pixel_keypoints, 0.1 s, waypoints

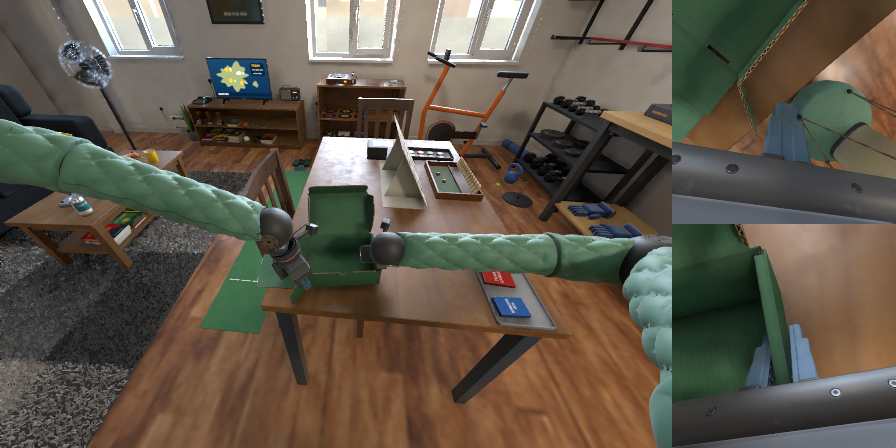R 125 108 817, -2 22 98, 100 -5 3, 13. L -80 160 656, 26 72 64, 53 44 -72, 0. Base. Head 0 40. Camera 643, 0 -76 -65

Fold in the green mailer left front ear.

R542550510531552511544551508 L447564547466607541462600540 B500500501 E499500
